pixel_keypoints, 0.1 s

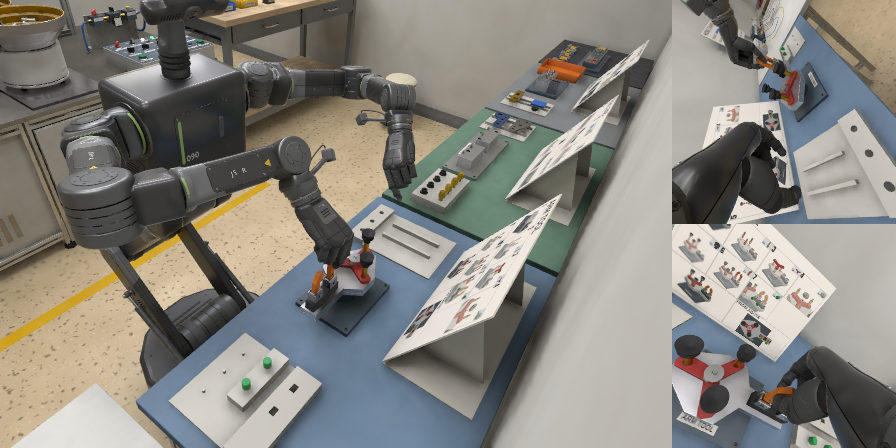R -9 73 861, -6 79 61, 79 41 -45, 0, tips 15 37 124, 16 57 125, 7 45 62, -10 43 56, -22 41 51. L 165 -88 1094, 33 82 47, 36 -57 74, 29, tips 15 -16 125, 15 -77 125, 7 -43 74, -10 -40 66, -22 -39 59. Base. Camera 1613, 7 -77 -63

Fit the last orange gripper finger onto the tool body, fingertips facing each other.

R498483502t501511497i502489496m500500500r500500500l500500500 L552382500567438503562455498t500500500i500500499m500499500r500501500l500500500 B500500500
